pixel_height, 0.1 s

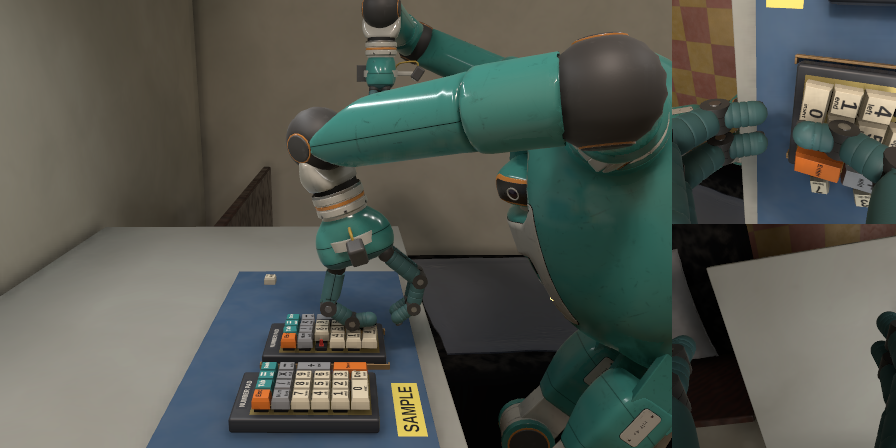R 86 129 1203, 0 100 0, -12 0 -99, 126, tips 0 -75 146, 12 74 147, -12 74 147. L 56 300 677, 32 95 -2, -95 32 1, 16, tips 0 15 127, 12 -19 131, -12 -18 131. Camera 349, 0 25 97, 100 1 0

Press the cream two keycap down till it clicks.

R378133221500500500500 L385316059500500496512t500511506i500501500m500500500
